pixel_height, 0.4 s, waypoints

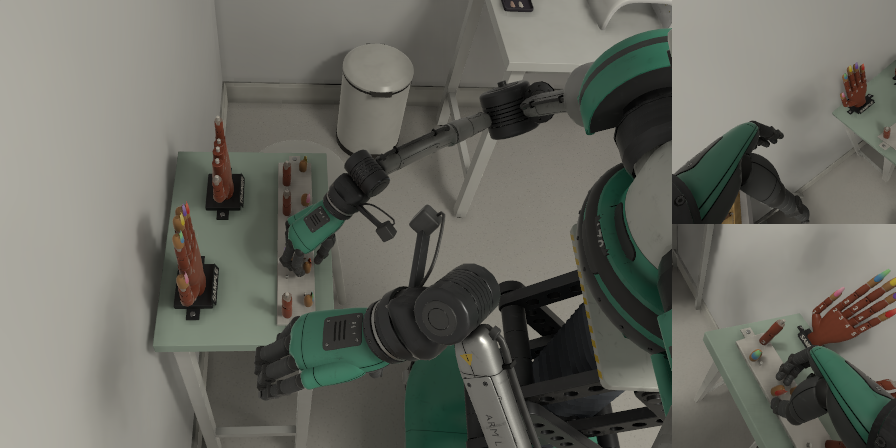R 19 987 603, -3 100 2, -87 -2 -49, 24, tips 15 27 125, 24 67 126, 7 67 125, -10 40 66, -22 39 60. L 31 648 265, 0 100 0, 100 0 -5, 96, tips 15 12 123, 21 -106 124, 4 -106 125, -13 -107 122, -28 -104 102. Base. Camera 1023, 6 82 57, 100 -7 0

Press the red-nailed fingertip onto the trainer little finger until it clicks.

R307263034500500500476t500511500i500489500m500491500r500500499l500500500 L321365375 B500500500
